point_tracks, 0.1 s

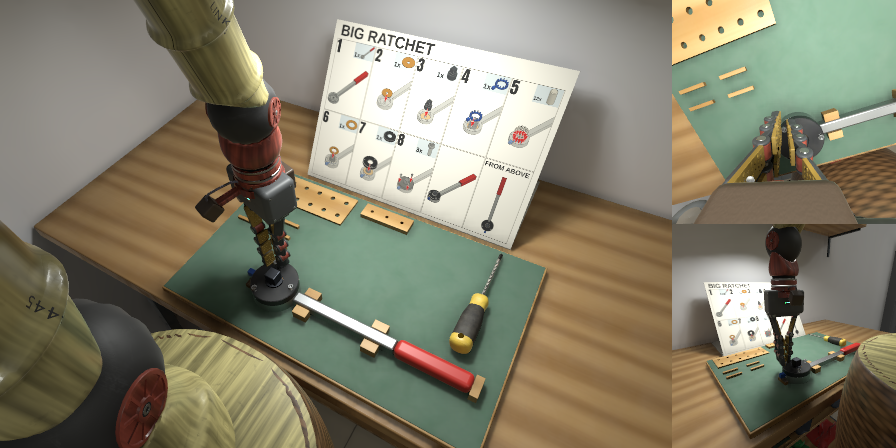R -94 49 750, 5 66 75, 68 52 -51, 8. Camera 654, -6 -66 -75
0: (264.6, 201.4, 0.660)
1: (271.6, 248.6, 0.757)
2: (282.1, 258.1, 0.743)

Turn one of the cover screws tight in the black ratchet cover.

0: (265.3, 202.5, 0.658)
1: (276.0, 245.7, 0.760)
2: (279.8, 263.5, 0.735)
